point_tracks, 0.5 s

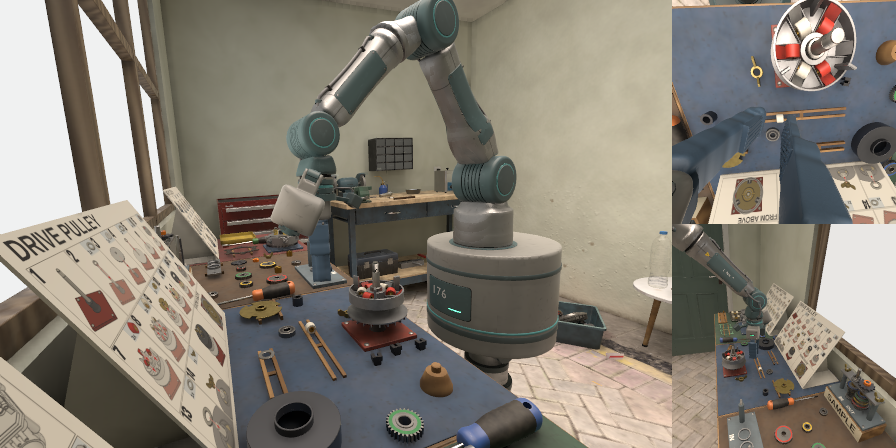R -26 92 597, 6 99 10, 1 10 -100, 24. Base. Camera 300, -5 -99 -16
0: (316.5, 208.1, 0.585)
1: (321.3, 270.1, 0.619)
2: (320.6, 276.1, 0.575)
base: (0.000, 0.000, 0.000)

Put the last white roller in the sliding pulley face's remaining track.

0: (300.7, 224.3, 0.590)
1: (311.2, 285.5, 0.619)
2: (291.6, 290.5, 0.591)
